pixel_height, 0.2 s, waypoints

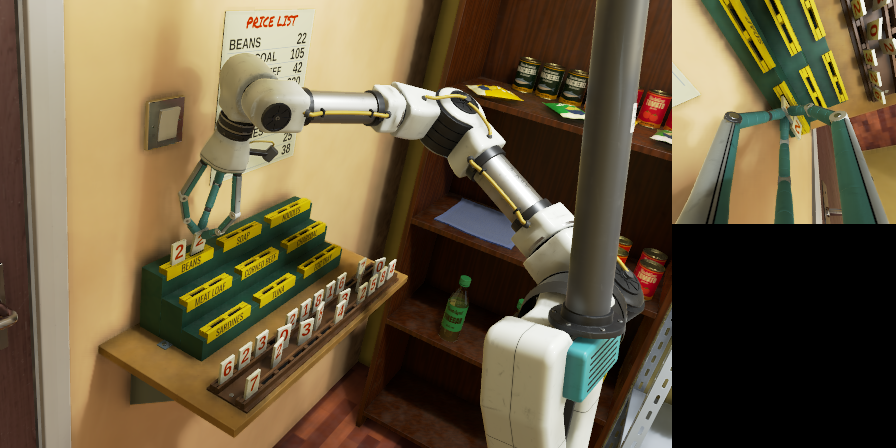R -156 522 993, -21 97 11, -2 11 -99, 1, tips 0 -3 199, 10 6 199, -4 3 199. Base. Camera 711, 7 43 90, 99 -17 0

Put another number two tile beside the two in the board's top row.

R198230181498498501508t500514495i484490493m516490493 B500501500
